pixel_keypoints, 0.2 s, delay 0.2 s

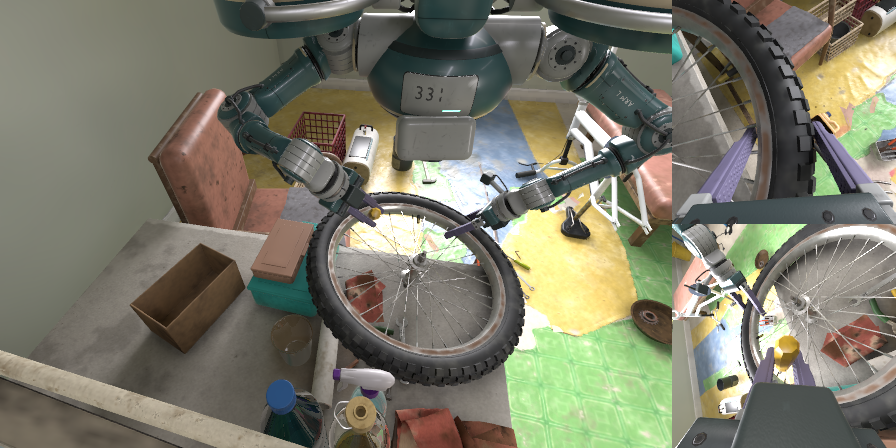R 79 -17 713, 59 37 72, -51 86 -2, 21. L 328 9 935, -48 32 81, 67 -46 58, 74. Camera 718, -4 -71 -70

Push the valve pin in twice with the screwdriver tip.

R480434426509469458506482453 L657480500627491502610517497
